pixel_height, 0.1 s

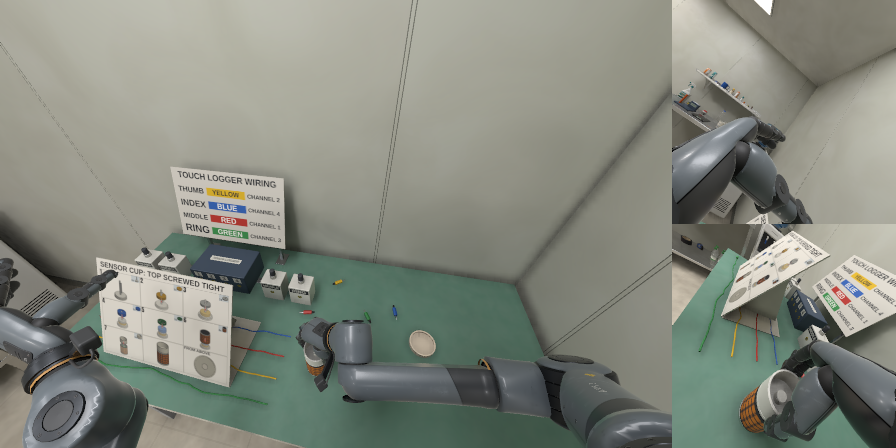R -54 676 275, 0 100 0, -73 0 68, 58, tips 16 9 124, 27 82 125, 6 84 125, -13 41 58. L -433 309 240, -25 3 97, 90 38 22, 96, tips 17 13 122, 29 -106 123, 6 -107 125, -18 -107 121. Base. Camera 778, 0 65 76, 100 0 0

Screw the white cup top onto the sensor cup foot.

R315349100500541499485t502520498i499489499m500490498r500500500 L059273469 B500500500
